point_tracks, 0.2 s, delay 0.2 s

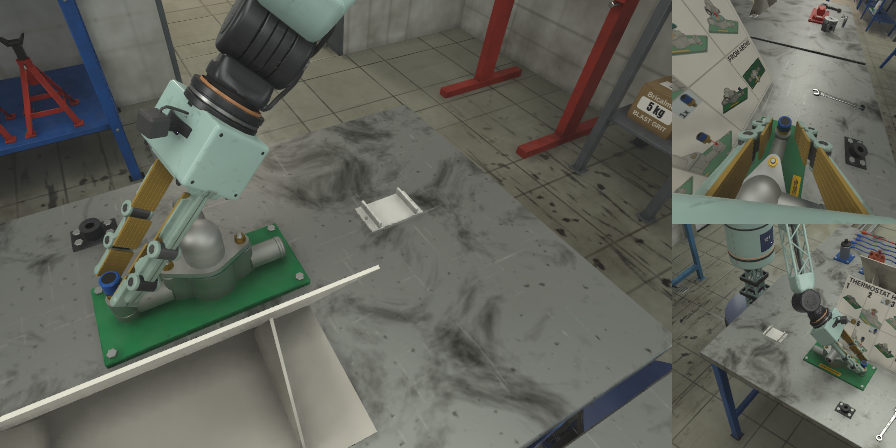R -268 64 559, -57 79 21, -61 -58 53, 46. Camera 538, 2 -68 -73
0: (169.2, 196.6, 0.533)
1: (132.3, 290.7, 0.541)
2: (113.7, 257.2, 0.576)

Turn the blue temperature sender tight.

0: (155.4, 191.0, 0.524)
1: (133.6, 289.4, 0.540)
2: (104.7, 258.7, 0.566)
